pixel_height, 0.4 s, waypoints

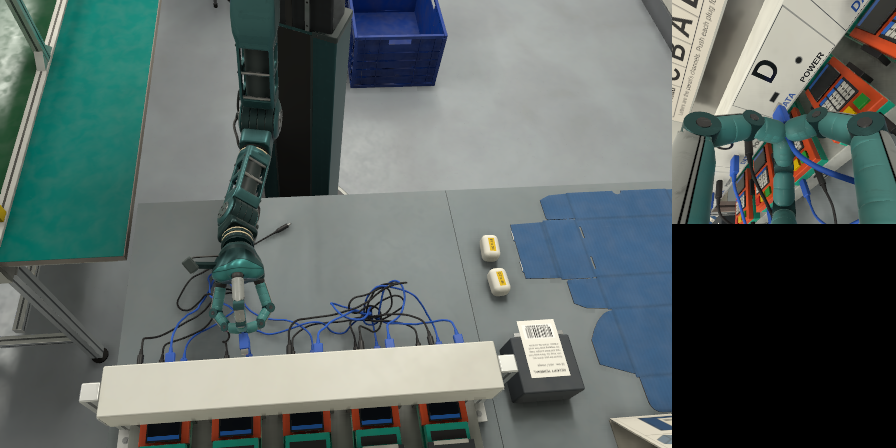R -124 910 332, 12 27 -95, -5 96 27, 1, tips 0 -7 135, 8 5 136, -9 5 137. Base. Camera 1086, 4 85 52, 100 -4 0

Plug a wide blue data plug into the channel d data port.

R242332175500500500499t500503498i492496494m510494493 B499500500
